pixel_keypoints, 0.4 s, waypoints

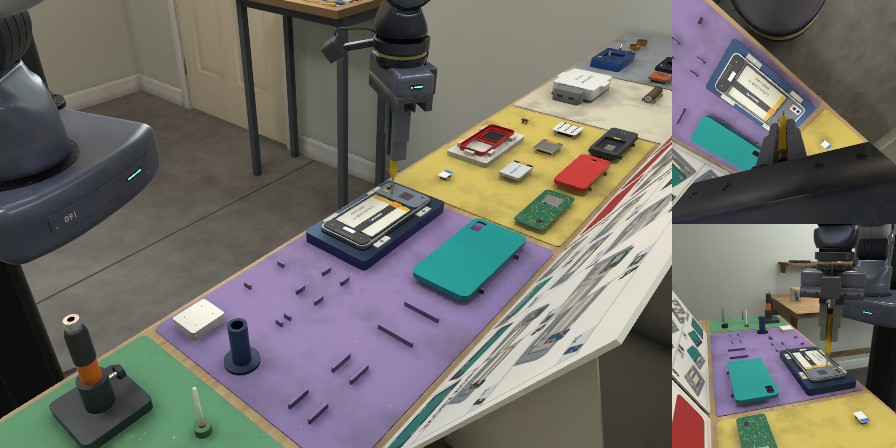R 82 -104 789, 1 84 55, -27 -53 81, 11. Base. Camera 449, -1 -83 -55

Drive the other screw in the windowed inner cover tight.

R563260502560393507555384496 B500500500
